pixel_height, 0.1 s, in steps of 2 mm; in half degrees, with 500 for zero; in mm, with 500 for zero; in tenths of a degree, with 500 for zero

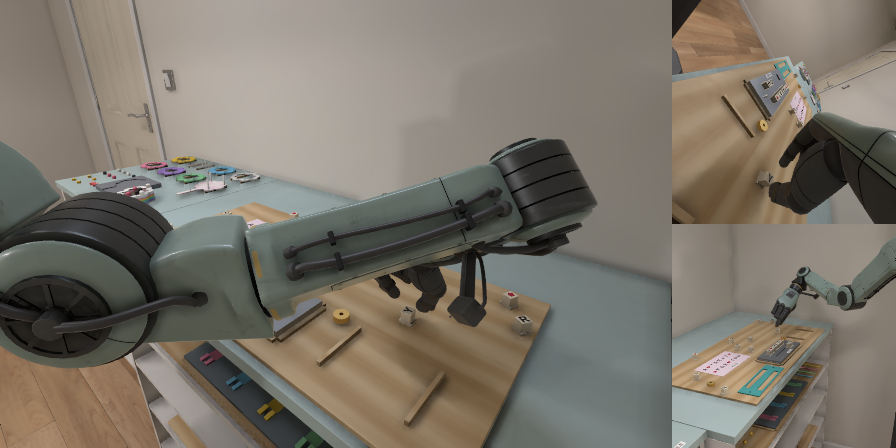R 101 298 426, 20 91 37, -77 -9 63, 14, tips 20 33 149, 21 80 151, 8 52 90, -13 49 80. Base. Camera 1220, 0 40 92, 100 1 0

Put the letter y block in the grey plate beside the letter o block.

R410298458500496499501t500499500i500500500m500500499r500500499 B500500500
